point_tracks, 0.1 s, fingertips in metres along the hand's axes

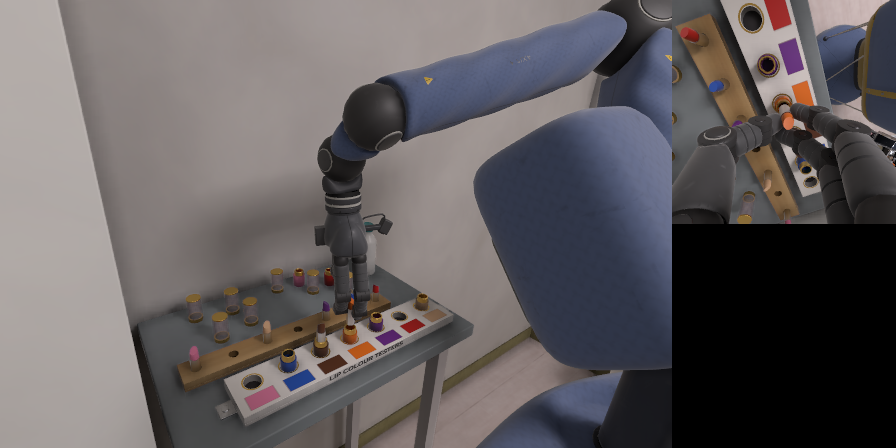R 19 146 661, 4 95 30, 21 29 -93, 0, tips 0 -12 175, 15 16 179, -15 -1 174. Base. Camera 469, 2 -93 -37
0: (343.5, 241.6, 0.624)
1: (344.2, 301.4, 0.670)
2: (346.8, 306.9, 0.651)
3 thumb: (0.000, -0.012, 0.175)
4 index: (0.015, 0.016, 0.179)
5 middle: (-0.015, -0.001, 0.174)
base: (0.000, 0.000, 0.000)

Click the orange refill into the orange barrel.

0: (343.9, 244.1, 0.627)
1: (343.9, 303.7, 0.672)
2: (346.5, 309.2, 0.654)
3 thumb: (0.000, 0.005, 0.167)
4 index: (0.015, -0.009, 0.168)
5 middle: (-0.015, -0.006, 0.171)
